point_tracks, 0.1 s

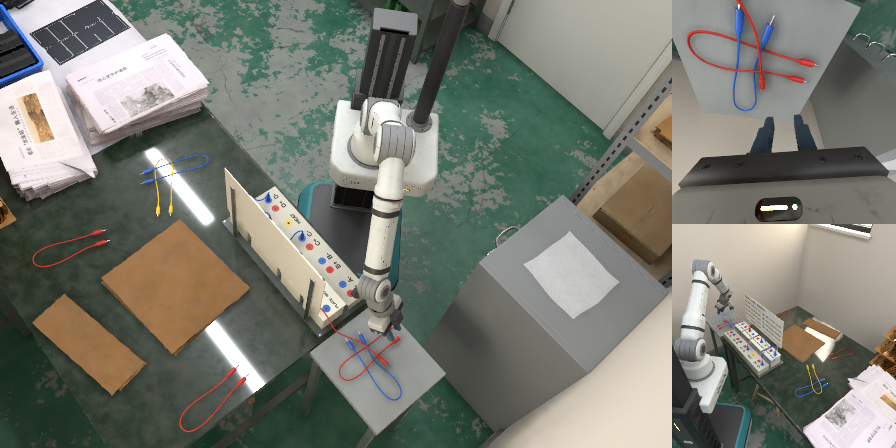R 164 308 1868, 29 64 71, 50 -73 46, 28. Base. Camera 1888, 10 -49 -87
0: (382.6, 307.9, 1.784)
1: (388.9, 338.1, 1.857)
2: (396.6, 324.4, 1.879)
base: (0.000, 0.000, 0.000)

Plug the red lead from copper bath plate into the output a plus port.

0: (369.9, 320.0, 1.827)
1: (382.5, 353.2, 1.880)
2: (391.4, 340.3, 1.902)
